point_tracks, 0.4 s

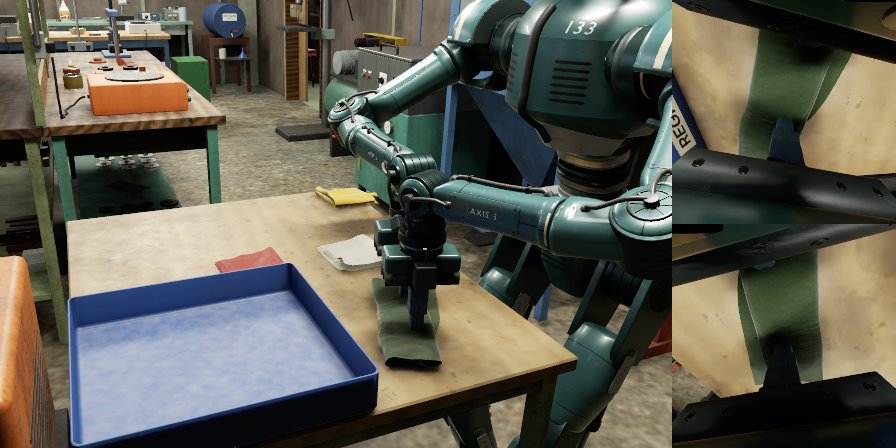R 120 112 1044, -2 93 38, -100 2 -8, 0. L 124 150 945, -1 93 37, 100 -1 7, 0. Base. Camera 518, 2 -93 -37
0: (409.1, 223.3, 0.999)
1: (410.6, 287.9, 1.045)
2: (399.0, 288.2, 1.044)
10: (420.2, 249.3, 0.901)
11: (421.6, 319.8, 0.946)
12: (408.8, 320.1, 0.945)
base: (0.000, 0.000, 0.000)

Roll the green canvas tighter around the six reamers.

0: (401.0, 223.9, 0.998)
1: (404.0, 288.6, 1.045)
2: (389.9, 288.9, 1.043)
10: (411.8, 249.9, 0.901)
11: (413.8, 320.4, 0.946)
12: (400.3, 320.7, 0.944)
